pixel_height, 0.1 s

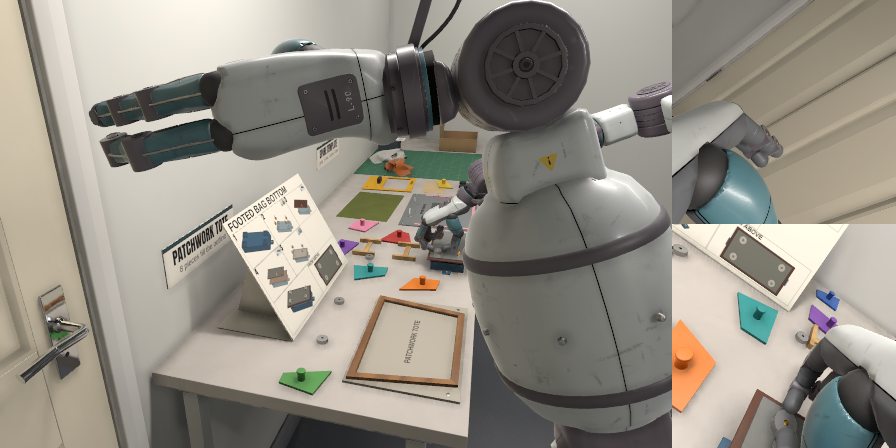R 286 586 1281, 1 100 0, -96 1 29, 7, tips 24 38 133, 27 76 135, 9 56 79. L -120 48 419, -73 9 68, 66 -19 73, 119, tips 21 14 152, 30 -130 154, 6 -130 154. Base. Camera 636, 0 36 93, 100 1 0

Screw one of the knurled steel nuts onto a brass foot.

R437251047501524500493t500507498i501494498m500499500 L193097588t500500500i500500500m500500500 B500500500
